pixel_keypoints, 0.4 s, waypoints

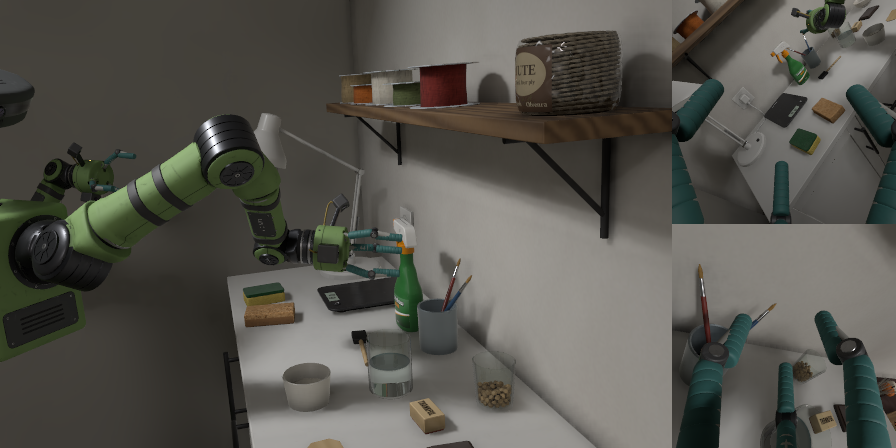R 108 54 1119, 99 7 -13, -2 -80 -61, 60. L -483 -102 1457, 90 10 -42, -42 38 -82, 102. Camera 513, -7 -97 -22

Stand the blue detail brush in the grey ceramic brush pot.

R462508493524553498529496492 L258429500277447500313422500
